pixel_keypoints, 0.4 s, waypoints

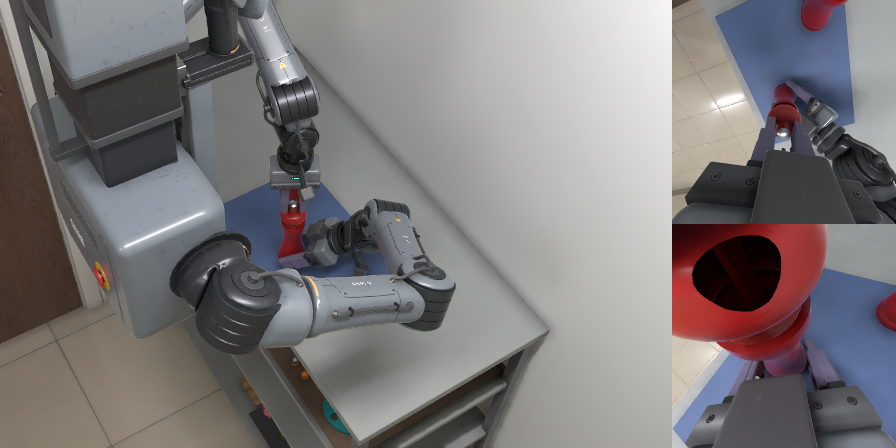R -93 56 1915, -77 19 61, 29 -74 60, 58. L -85 -39 1795, -6 62 78, 99 -3 10, 25. Base. Camera 1566, 6 -62 -78

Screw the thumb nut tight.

R498523500451555503460521498 L458410500463459506452481494 B500500500
